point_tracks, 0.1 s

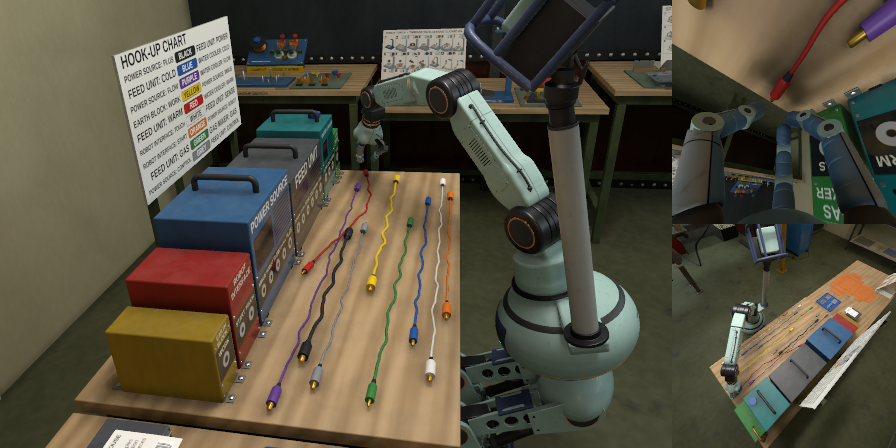R 92 -225 1852, -12 63 77, -99 -6 -10, 20, tips 0 -34 146, 9 5 147, -9 5 147. Base. Camera 719, -5 -89 -46
0: (368.0, 128.9, 1.760)
1: (368.0, 156.5, 1.854)
2: (356.4, 155.6, 1.850)
3: (0.000, -0.034, 0.146)
4: (0.009, 0.005, 0.147)
5: (-0.009, 0.005, 0.147)
base: (0.000, 0.000, 0.000)

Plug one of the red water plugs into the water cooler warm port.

0: (368.2, 133.4, 1.767)
1: (368.4, 160.6, 1.862)
2: (356.6, 159.7, 1.858)
4: (0.008, 0.005, 0.147)
5: (-0.009, 0.006, 0.146)
